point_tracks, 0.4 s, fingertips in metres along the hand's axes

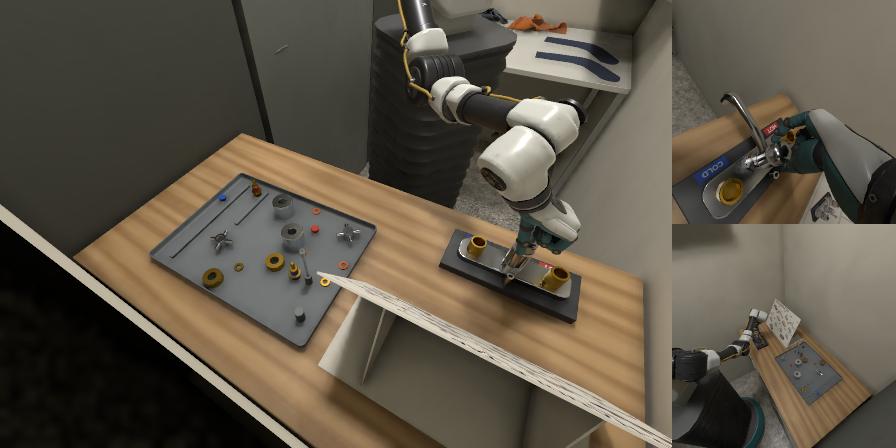R 360 34 572, 5 65 76, 99 5 -10, 6, tips -3 32 125, 33 62 125, 6 45 69, -10 42 62, -22 41 56. Base. Camera 589, -4 -65 -76
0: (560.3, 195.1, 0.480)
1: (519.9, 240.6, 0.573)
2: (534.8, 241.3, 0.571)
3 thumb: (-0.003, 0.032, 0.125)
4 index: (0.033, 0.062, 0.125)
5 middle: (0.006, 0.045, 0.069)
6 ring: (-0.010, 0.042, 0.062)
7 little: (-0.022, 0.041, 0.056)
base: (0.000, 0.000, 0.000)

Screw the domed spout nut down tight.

0: (560.4, 195.1, 0.481)
1: (521.6, 240.6, 0.573)
2: (533.3, 241.2, 0.571)
3 thumb: (0.011, 0.040, 0.124)
4 index: (0.025, 0.053, 0.122)
5 middle: (0.006, 0.045, 0.068)
7 little: (-0.021, 0.041, 0.055)
